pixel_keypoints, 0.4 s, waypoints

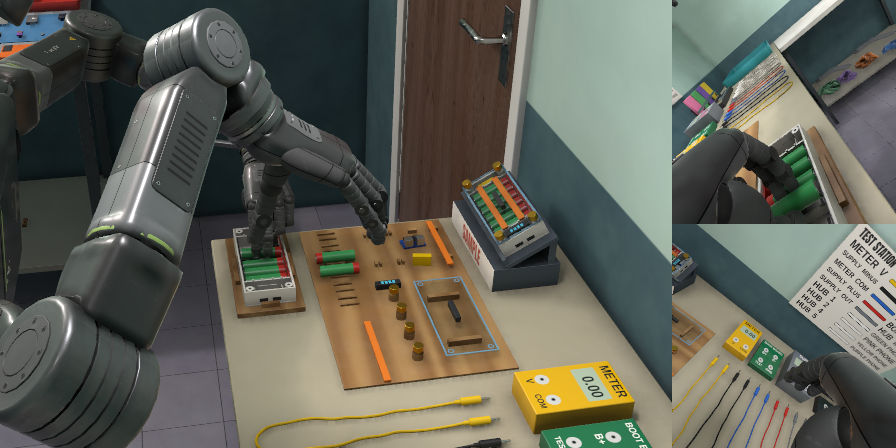R -22 4 952, 0 85 52, 98 -10 16, 96, tips 15 -12 123, 21 106 124, 4 106 125, -13 107 122, -28 104 102. L -121 39 1513, 4 97 25, -19 -24 95, 15, tips 15 -32 124, 24 -61 125, 7 -61 125, -10 -40 63, -21 -39 57. Base. Camera 856, 0 -85 -52

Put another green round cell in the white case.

R476343500421512500533496500 L420426500423530502426540498t500504500i500499500m500497500r500500500l501500499 B500500500
